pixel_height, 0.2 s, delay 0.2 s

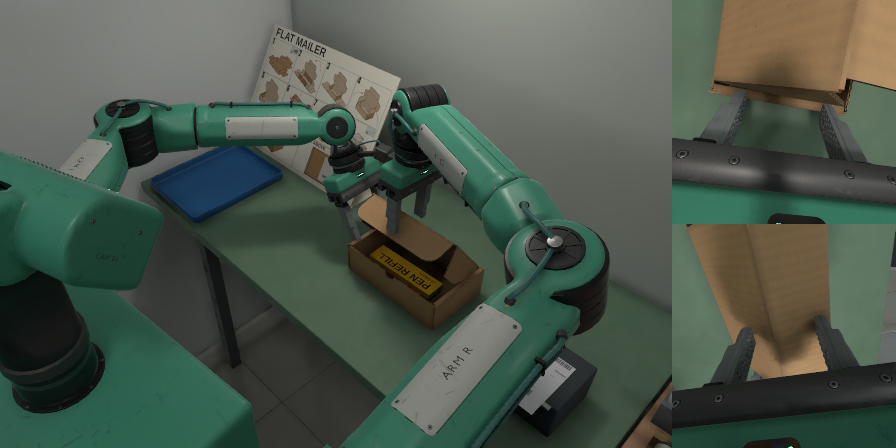R 106 656 785, -5 100 -4, -74 -6 -67, 60. L 47 751 879, 30 89 -33, -73 -1 -68, 72. Base. Camera 826, -2 65 76, 100 3 0

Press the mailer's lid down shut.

R401228141509501489499 L368229061501500502501 B500500500
